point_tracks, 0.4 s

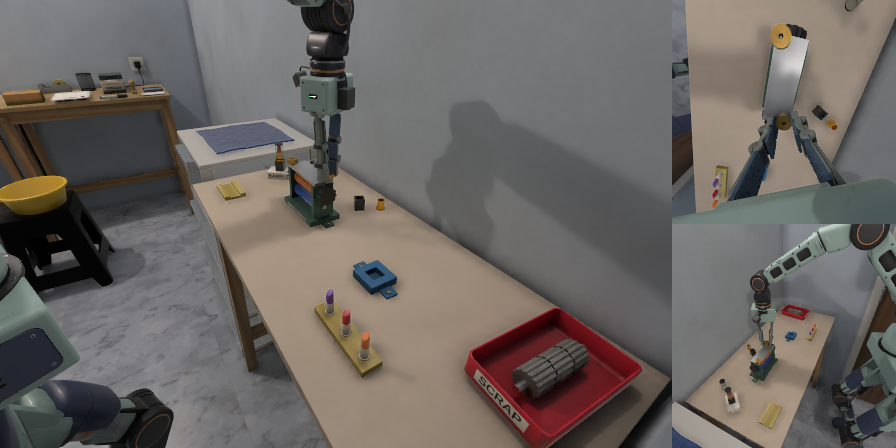R -17 -117 674, -1 84 54, 52 -46 73, 24. Base. Camera 388, 1 -84 -54
0: (326.7, 109.2, 0.609)
1: (321.2, 171.2, 0.658)
2: (332.2, 164.4, 0.690)
base: (0.000, 0.000, 0.000)

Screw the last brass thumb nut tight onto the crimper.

0: (326.8, 109.2, 0.609)
1: (322.2, 169.7, 0.665)
2: (331.3, 165.7, 0.683)
